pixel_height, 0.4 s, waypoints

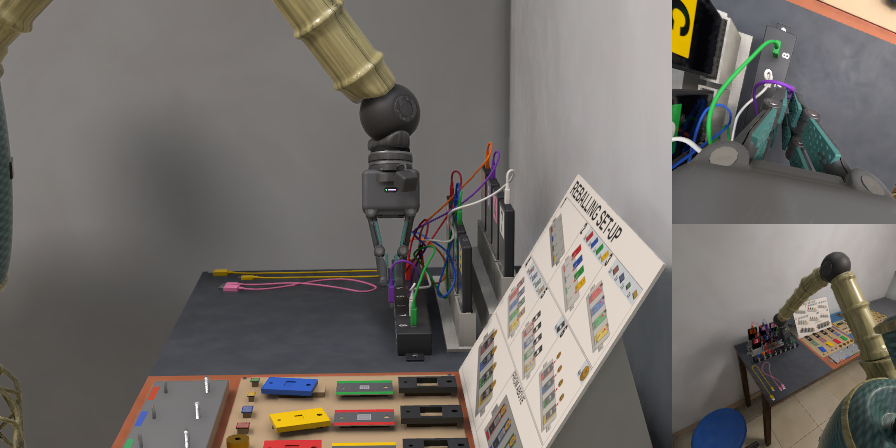R 66 440 1518, -2 95 -32, -100 -1 4, 7. Base. Camera 521, -1 23 97, 100 3 0

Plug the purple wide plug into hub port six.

R392278074499499500498 B500500500
